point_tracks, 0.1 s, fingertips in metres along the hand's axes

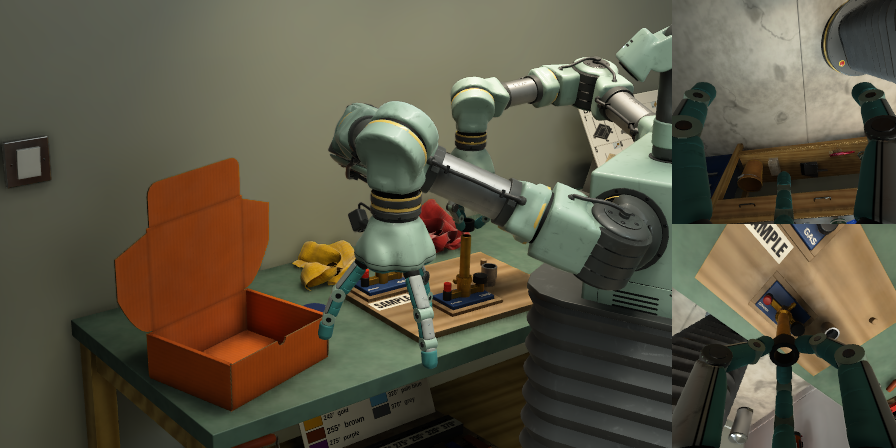R 256 -7 2185, 0 94 34, 66 -25 71, 25, tips 0 -20 146, 19 11 146, -17 10 146. L 70 130 1363, 0 94 33, 53 -28 80, 142, tips 0 82 147, 71 -41 147, -71 -41 147. Base. Camera 913, 0 -94 -33
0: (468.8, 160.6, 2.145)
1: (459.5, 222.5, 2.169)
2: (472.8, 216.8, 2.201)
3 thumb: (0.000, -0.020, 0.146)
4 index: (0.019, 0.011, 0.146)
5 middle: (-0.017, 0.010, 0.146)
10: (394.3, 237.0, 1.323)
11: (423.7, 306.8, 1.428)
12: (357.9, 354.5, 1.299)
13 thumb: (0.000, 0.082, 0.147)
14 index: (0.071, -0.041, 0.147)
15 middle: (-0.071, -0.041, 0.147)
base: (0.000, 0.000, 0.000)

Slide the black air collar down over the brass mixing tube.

0: (468.8, 163.3, 2.145)
1: (461.6, 224.3, 2.175)
2: (470.6, 220.4, 2.197)
3 thumb: (0.000, -0.010, 0.142)
4 index: (0.006, 0.003, 0.140)
5 middle: (-0.003, 0.002, 0.139)
10: (394.0, 237.1, 1.323)
11: (423.5, 306.8, 1.428)
12: (357.6, 354.6, 1.299)
